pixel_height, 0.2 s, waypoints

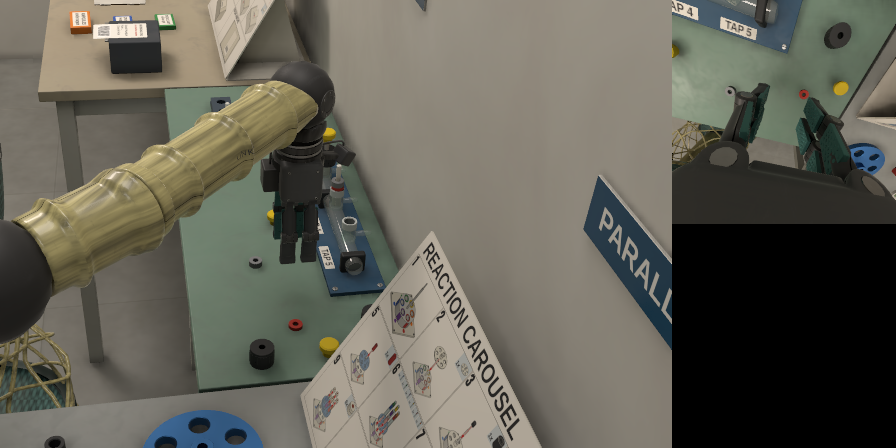R -10 754 1024, 0 100 0, 21 0 -98, 48. Camera 881, 4 58 82, 100 -7 0

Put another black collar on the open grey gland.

R282269106499500501500
